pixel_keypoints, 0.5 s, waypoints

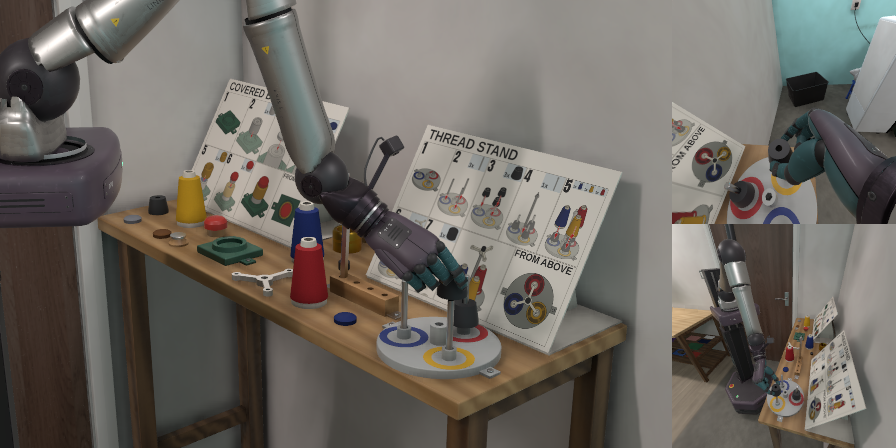R 166 77 1420, 58 60 55, 50 28 -82, 21, tips 16 22 125, 15 70 125, 7 45 65, -10 42 57, -22 42 52. Base. Camera 674, 0 -95 -32

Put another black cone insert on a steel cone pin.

R568538508607604503617613512t500508498i501492498m500500500r500499500l501500501 B500500500
